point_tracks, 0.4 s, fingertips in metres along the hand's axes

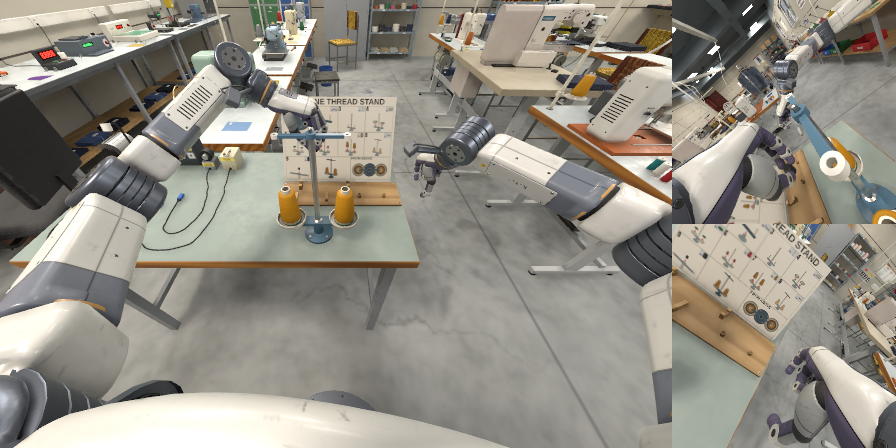R 245 -110 659, 0 67 74, 0 -74 67, 41, tips 15 8 117, 15 86 118, 6 44 74, -9 41 66, -22 39 59. L -57 -204 569, 30 64 71, -96 18 23, 7, tips 15 -34 124, 25 -56 126, 6 -57 125, -10 -43 56, -22 -42 51. Camera 557, 0 -67 -74
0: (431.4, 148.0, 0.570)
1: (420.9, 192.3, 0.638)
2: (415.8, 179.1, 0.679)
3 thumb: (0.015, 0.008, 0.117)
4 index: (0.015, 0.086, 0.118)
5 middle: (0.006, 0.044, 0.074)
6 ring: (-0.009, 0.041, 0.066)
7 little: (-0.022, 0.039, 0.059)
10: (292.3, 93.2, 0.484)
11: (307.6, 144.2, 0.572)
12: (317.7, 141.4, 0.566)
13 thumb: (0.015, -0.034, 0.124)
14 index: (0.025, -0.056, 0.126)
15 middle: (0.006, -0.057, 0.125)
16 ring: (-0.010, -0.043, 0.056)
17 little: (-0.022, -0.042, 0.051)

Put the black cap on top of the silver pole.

0: (431.4, 148.0, 0.570)
1: (420.9, 192.3, 0.638)
2: (415.7, 179.1, 0.680)
4 index: (0.015, 0.085, 0.118)
5 middle: (0.006, 0.044, 0.073)
7 little: (-0.021, 0.039, 0.059)
10: (283.5, 48.5, 0.395)
11: (304.8, 116.6, 0.483)
12: (313.5, 113.8, 0.478)
13 thumb: (0.016, -0.046, 0.121)
14 index: (0.022, -0.049, 0.123)
15 middle: (0.006, -0.053, 0.123)
16 ring: (-0.010, -0.044, 0.056)
